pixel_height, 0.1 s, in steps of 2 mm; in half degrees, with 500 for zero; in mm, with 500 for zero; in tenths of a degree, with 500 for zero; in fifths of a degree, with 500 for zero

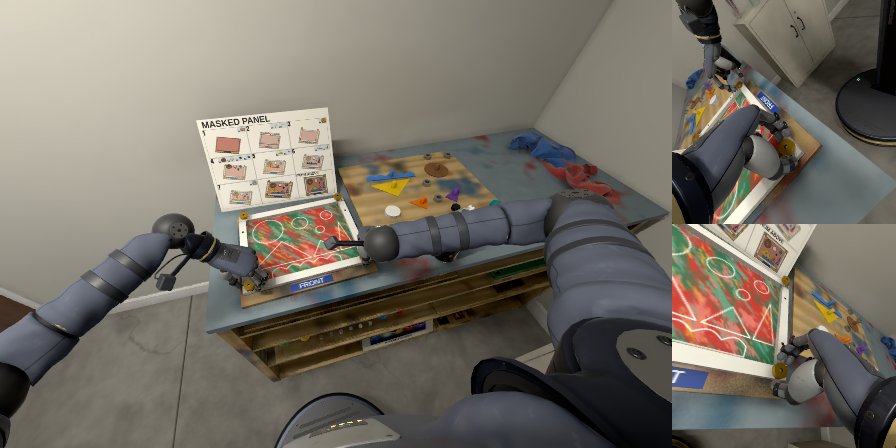R 80 578 387, 1 100 0, 2 0 100, 34, tips 15 22 124, 24 71 125, 6 71 125, -10 40 63, -21 38 57. L -227 580 295, -1 100 -1, -100 -1 3, 34, tips 15 -22 124, 24 -71 126, 6 -71 125, -10 -41 63, -22 -40 57. Base. Head -17 49. Camera 1498, 0 75 66, 100 0 0

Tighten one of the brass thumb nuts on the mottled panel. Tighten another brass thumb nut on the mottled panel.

R363254460499454501501t500500500i500500500m500500500r500500502l500501501 L248284459501454500499t500500500i500500500m500501500r500500502l500500501 B500500500 E499500
